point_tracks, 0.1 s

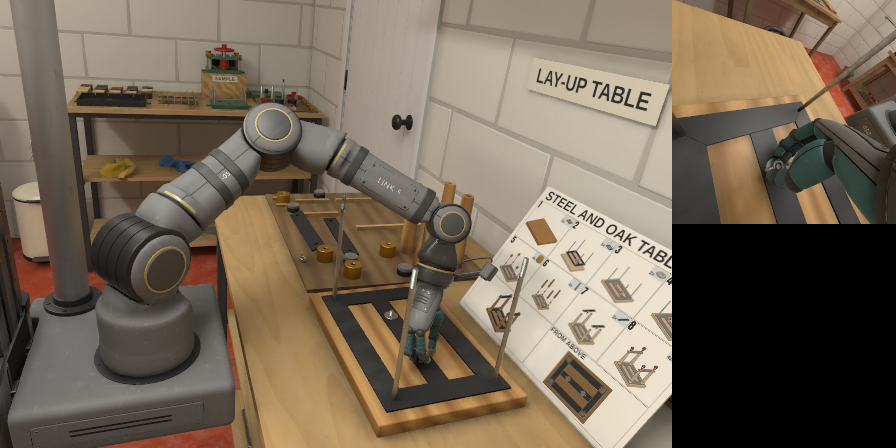R 152 210 852, 16 83 53, -65 49 -58, 17, tips 13 25 104, 20 54 105, 6 55 106. Base. Camera 571, 9 -91 -40
0: (420.7, 294.3, 0.789)
1: (431.9, 342.1, 0.863)
2: (419.9, 356.2, 0.841)
3: (0.013, 0.025, 0.104)
4: (0.020, 0.054, 0.105)
5: (0.006, 0.055, 0.106)
base: (0.000, 0.000, 0.000)

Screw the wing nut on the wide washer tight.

0: (421.3, 294.5, 0.788)
1: (431.8, 342.1, 0.862)
2: (420.5, 355.9, 0.841)
3: (0.016, 0.025, 0.104)
4: (0.020, 0.055, 0.105)
5: (0.005, 0.054, 0.105)
